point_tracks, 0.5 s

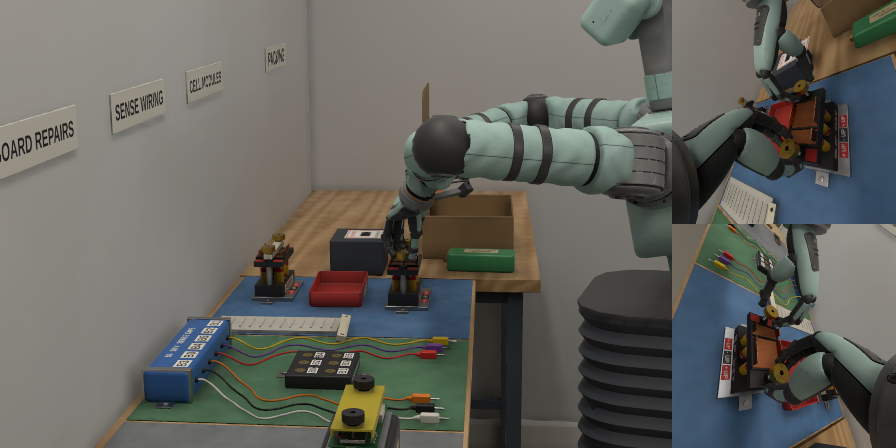R 138 33 2156, 3 98 22, -74 17 -65, 27, tips 13 20 104, 20 60 105, 6 60 105. L 124 55 2051, 2 98 20, 59 15 -79, 27, tips 13 -20 104, 20 -61 106, 5 -60 105. Base. Camera 588, -2 -98 -21
0: (406.1, 178.7, 2.130)
1: (415.4, 237.9, 2.171)
2: (398.3, 242.2, 2.140)
3: (0.013, 0.020, 0.104)
4: (0.020, 0.060, 0.105)
5: (0.006, 0.060, 0.105)
10: (401.9, 188.3, 2.026)
11: (410.9, 255.1, 2.032)
12: (394.4, 250.7, 2.070)
13: (0.013, -0.020, 0.104)
14: (0.020, -0.061, 0.106)
15: (0.005, -0.060, 0.105)
base: (0.000, 0.000, 0.000)

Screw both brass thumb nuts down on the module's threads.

0: (405.5, 178.4, 2.130)
1: (403.2, 237.8, 2.174)
2: (409.1, 242.1, 2.136)
3: (0.013, 0.024, 0.104)
4: (0.020, 0.056, 0.105)
5: (0.006, 0.056, 0.105)
10: (401.3, 187.4, 2.028)
11: (412.3, 251.3, 2.055)
12: (391.7, 252.3, 2.051)
13: (0.013, -0.026, 0.104)
14: (0.019, -0.056, 0.105)
15: (0.005, -0.056, 0.105)
